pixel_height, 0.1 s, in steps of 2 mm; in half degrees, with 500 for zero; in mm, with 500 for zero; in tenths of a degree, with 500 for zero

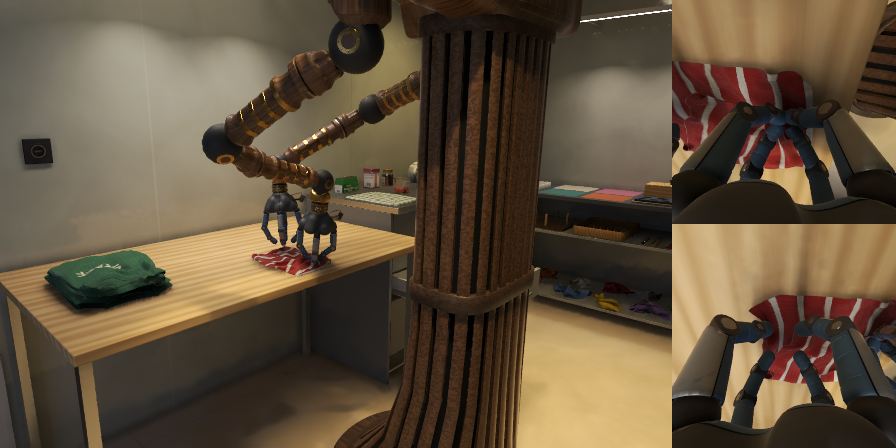R -199 460 1762, 6 100 -6, 2 -6 -100, 50, tips 0 -35 179, 35 0 179, 0 35 179, -35 0 179. L -76 494 1618, -10 99 10, 100 10 2, 5, tips 0 13 173, 9 3 171, 0 -12 173, -15 0 174. Base. Camera 1319, 0 22 98, 100 0 0

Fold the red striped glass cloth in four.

R282238431497500498502t500500500i501500500m500502500r498500500 L314258412500500500495t500482487i472497478m500530476r533500475 B500500500
